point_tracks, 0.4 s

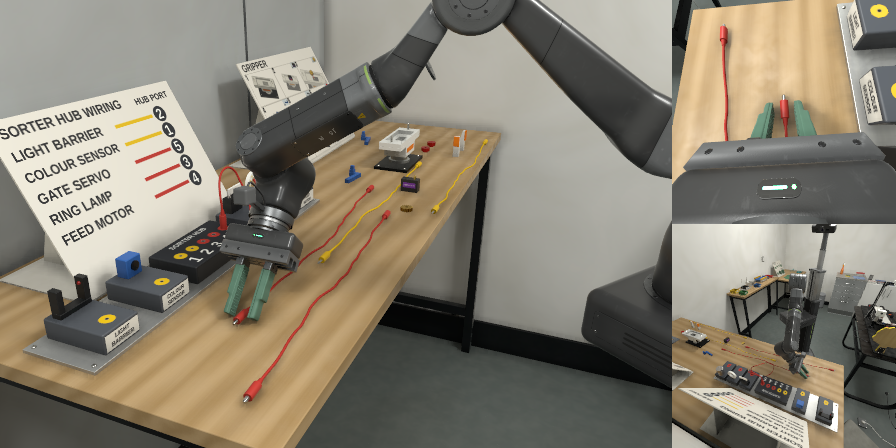R -135 124 866, -25 92 -30, -93 -14 33, 28. Base. Camera 465, 0 -92 -39
0: (265.8, 232.1, 0.902)
1: (256.7, 311.3, 0.858)
2: (227.8, 305.0, 0.874)
base: (0.000, 0.000, 0.000)

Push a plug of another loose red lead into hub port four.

0: (265.9, 232.1, 0.902)
1: (248.2, 309.5, 0.863)
2: (236.1, 306.8, 0.869)
